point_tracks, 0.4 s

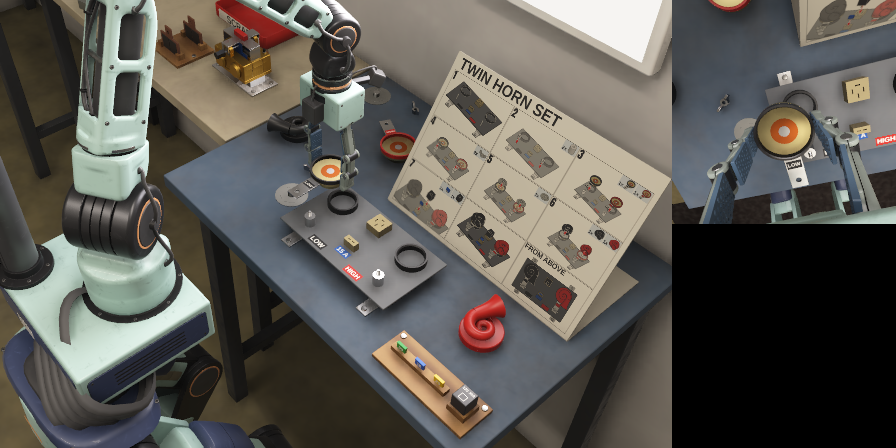R -9 -100 1417, -1 69 72, 66 55 -51, 71. Base. Camera 1056, 1 -69 -72
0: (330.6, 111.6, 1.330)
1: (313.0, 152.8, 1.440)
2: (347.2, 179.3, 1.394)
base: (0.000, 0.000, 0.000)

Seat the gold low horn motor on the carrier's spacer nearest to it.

0: (343.6, 126.8, 1.334)
1: (328.5, 168.7, 1.441)
2: (357.3, 191.9, 1.400)
